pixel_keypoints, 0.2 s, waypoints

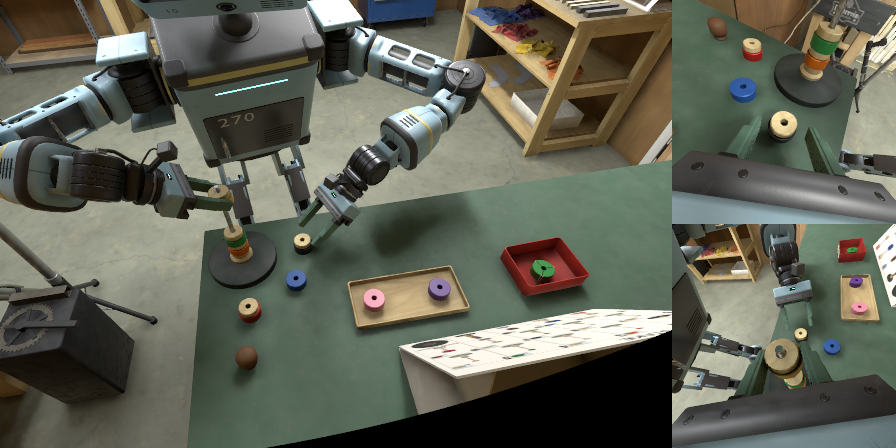R -226 -54 721, 70 9 71, 51 63 -58, 44. L -62 18 870, -66 72 21, -51 -63 59, 62. Camera 709, -3 -66 -75

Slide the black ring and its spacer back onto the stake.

R337489587390487569398509585 L499472517461517505470537529
